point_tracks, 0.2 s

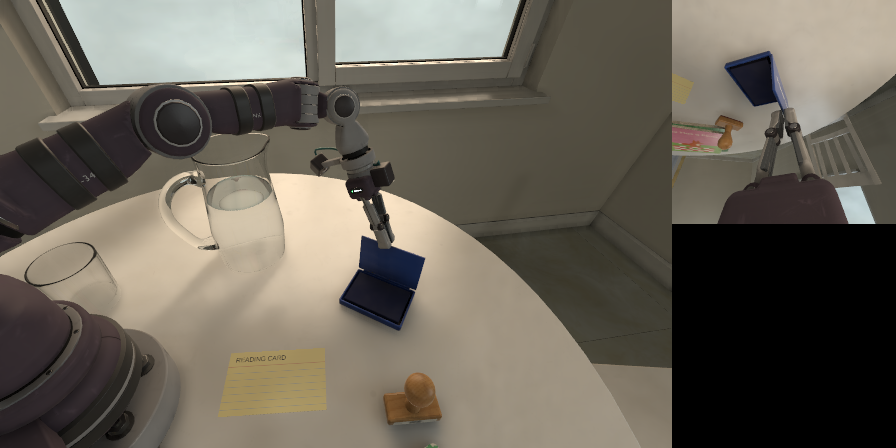R 71 17 435, 36 84 42, 47 -55 69, 3. Camera 395, 0 -76 -65
0: (357.0, 158.8, 0.385)
1: (380.6, 238.8, 0.427)
2: (386.2, 229.9, 0.443)

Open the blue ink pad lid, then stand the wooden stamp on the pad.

0: (358.0, 155.7, 0.381)
1: (382.1, 236.2, 0.424)
2: (387.0, 228.4, 0.438)
